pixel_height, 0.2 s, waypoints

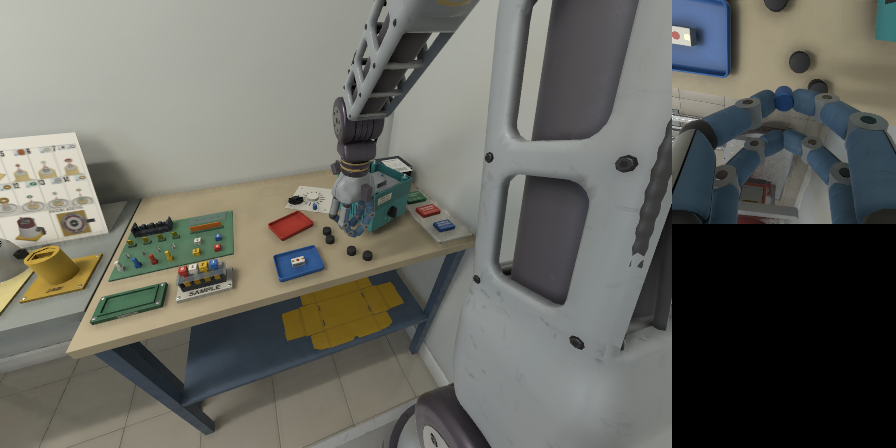R 39 380 461, 0 100 0, 85 0 52, 8, tips 18 -12 146, 18 13 146, -18 4 146, -18 -6 145. Base. Head -19 39. Camera 503, 0 63 78, 100 0 0

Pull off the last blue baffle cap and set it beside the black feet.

R349248072500523501492t500523488i499468481m500471481r500528482
